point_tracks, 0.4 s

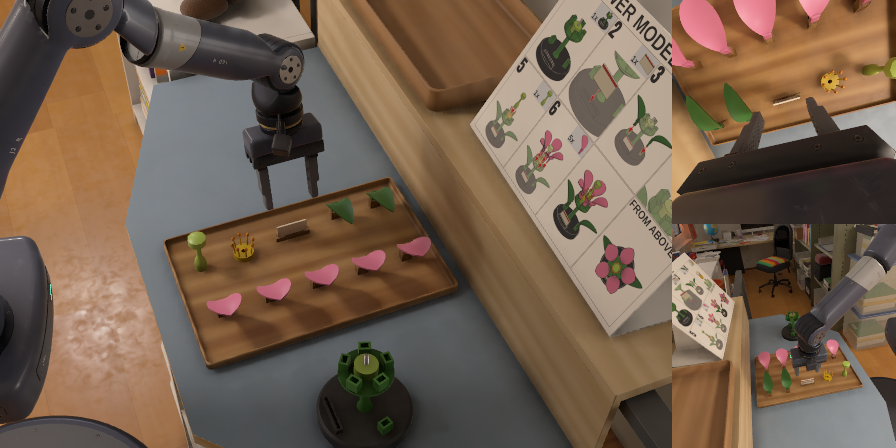R -71 -46 1420, 8 81 58, -93 27 -25, 63. Base. Camera 1098, 0 -68 -73
0: (280.6, 125.5, 1.351)
1: (314.4, 186.3, 1.430)
2: (264.2, 200.2, 1.410)
base: (0.000, 0.000, 0.000)

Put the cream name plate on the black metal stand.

0: (281.1, 126.6, 1.353)
1: (315.0, 187.0, 1.433)
2: (264.9, 201.1, 1.412)
